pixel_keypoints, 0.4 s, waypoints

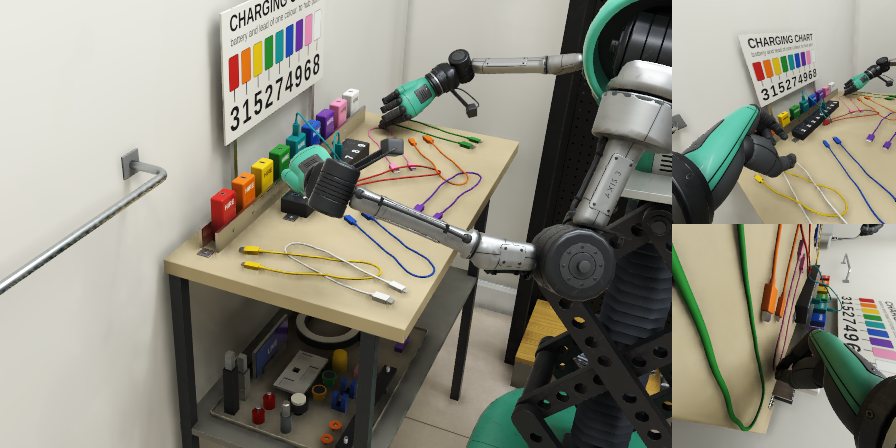R 114 -239 1887, -74 35 57, -41 44 -80, 0, tips 14 40 126, 17 50 125, 6 44 74, -10 41 66, -22 39 59. L -11 -55 1263, 17 40 90, 52 74 -42, 14, tips 15 -26 125, 15 -67 125, 6 -44 75, -10 -40 66, -22 -39 59. Base. Camera 744, 4 -87 -50

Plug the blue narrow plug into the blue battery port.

R588301494549333494546337494t502512496i501491497m500500496r500500496l501500497 L478392499496456500488436499t500501499i500500500m500500500r500499500l500500500 B500500500
